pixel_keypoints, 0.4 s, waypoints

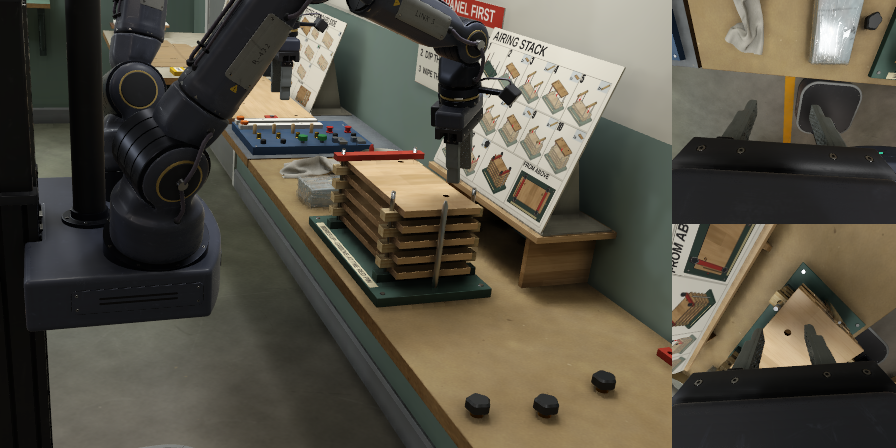R 210 -94 1381, 7 88 48, -44 45 -78, 50. L -123 -294 1787, -8 93 36, 33 36 -87, 66. Base. Camera 606, 8 -93 -36

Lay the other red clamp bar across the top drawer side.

R662373441680460440652490448 L447218500 B500500500
